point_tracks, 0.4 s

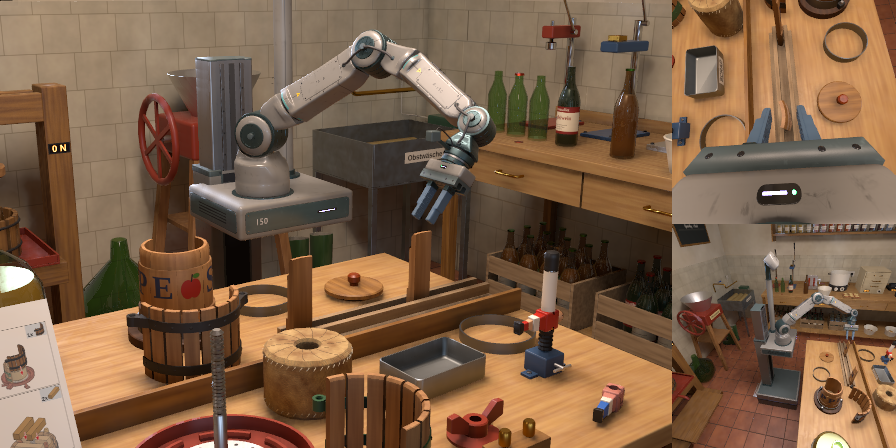R 188 -19 1771, -51 85 -12, -56 -23 80, 36. Base. Camera 681, 0 -96 -27
0: (452.2, 166.3, 1.786)
1: (432.7, 217.0, 1.749)
2: (415.6, 211.2, 1.793)
base: (0.000, 0.000, 0.000)

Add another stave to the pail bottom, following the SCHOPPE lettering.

0: (448.6, 180.5, 1.788)
1: (429.3, 231.5, 1.751)
2: (412.2, 225.4, 1.795)
